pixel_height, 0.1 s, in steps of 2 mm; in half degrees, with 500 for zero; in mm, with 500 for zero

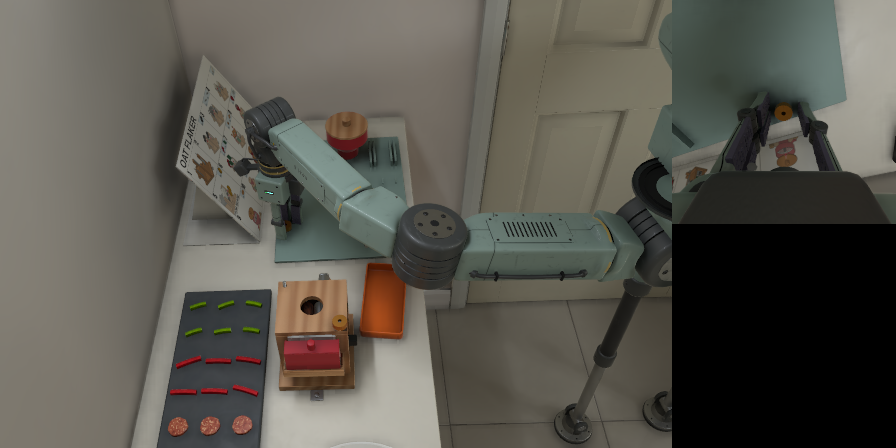R -147 949 905, 0 100 0, -35 0 -94, 36. Camera 1728, -4 73 69, 100 5 0

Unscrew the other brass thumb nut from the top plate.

R284217396500500500500
